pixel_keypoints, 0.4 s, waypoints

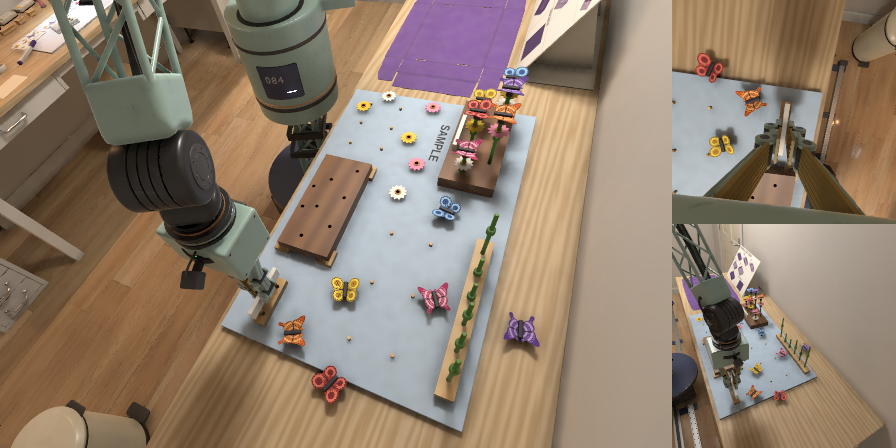R -141 122 698, 15 53 83, -91 -27 33, 8. Base. Camera 1531, -15 -53 -83

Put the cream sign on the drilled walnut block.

R412478512439534512428529509 B500500500
